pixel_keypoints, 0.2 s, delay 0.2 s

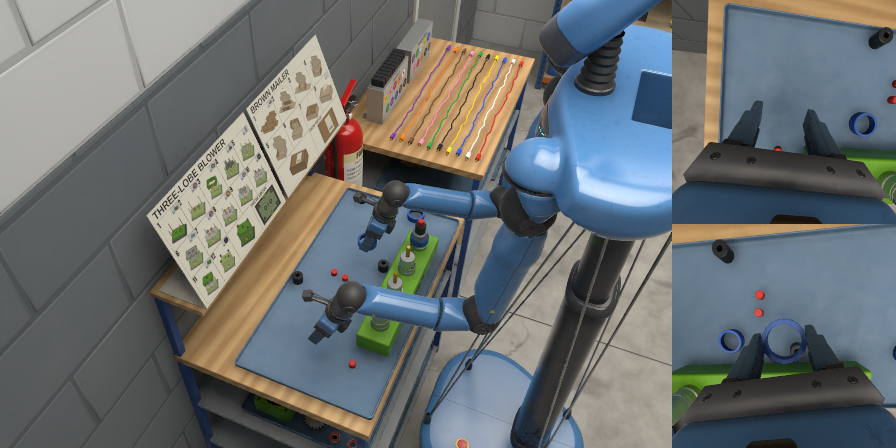R 96 47 1931, -31 58 75, 30 -69 66, 58. L -42 286 1723, -35 49 80, 49 -63 60, 58. Base. Camera 1557, -2 -70 -71

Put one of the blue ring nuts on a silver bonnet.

R560495455542547455545521454 L499631500 B500500500
